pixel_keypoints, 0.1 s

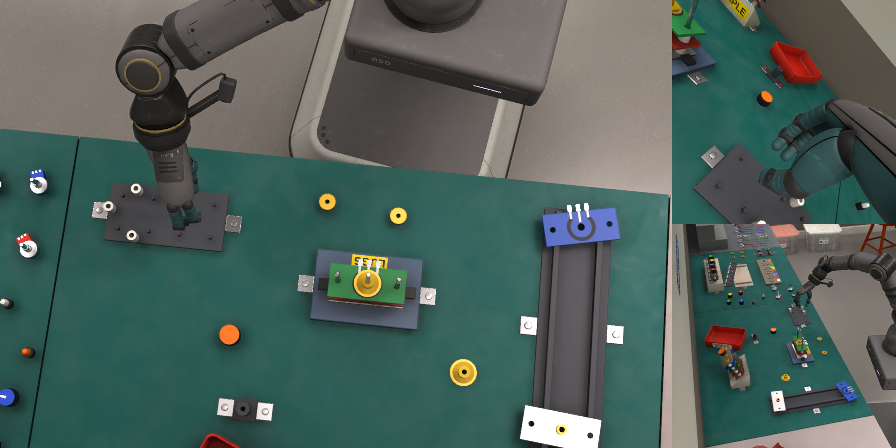R -179 -30 1288, 8 26 96, -1 97 -26, 20, tips 13 23 104, 18 56 105, 3 55 105. Base. Camera 1344, -1 -21 -98

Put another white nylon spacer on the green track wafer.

R300402531324426528325469528t500500500i500500500m500500500 B500500500
